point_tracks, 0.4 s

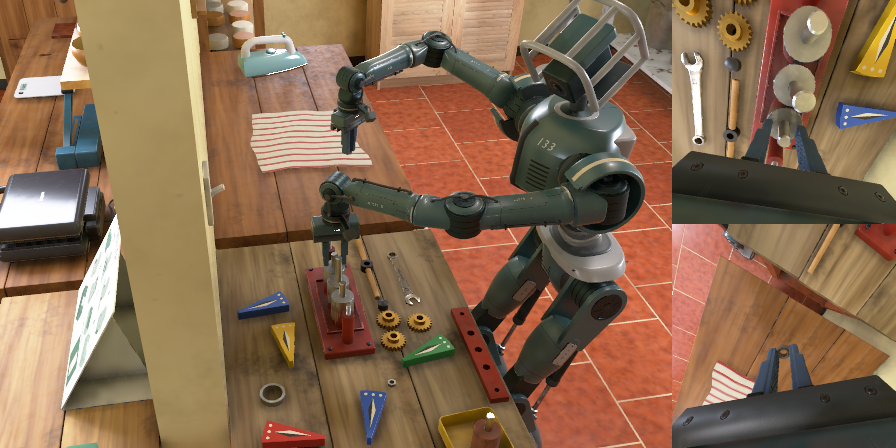R 36 -213 2100, -1 81 58, -61 45 -65, 16. L -3 87 1845, -1 81 58, -98 9 -15, 33. Base. Camera 1269, 1 -81 -58
0: (348.8, 108.4, 2.030)
1: (351.5, 144.6, 2.111)
2: (343.8, 149.6, 2.088)
10: (334.4, 218.5, 1.775)
11: (323.2, 259.4, 1.841)
12: (344.2, 257.4, 1.849)
base: (0.000, 0.000, 0.000)

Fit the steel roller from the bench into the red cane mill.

0: (348.6, 108.5, 2.030)
1: (349.7, 145.8, 2.106)
2: (345.4, 148.6, 2.093)
10: (334.9, 214.6, 1.770)
11: (323.6, 256.1, 1.835)
12: (344.7, 254.0, 1.843)
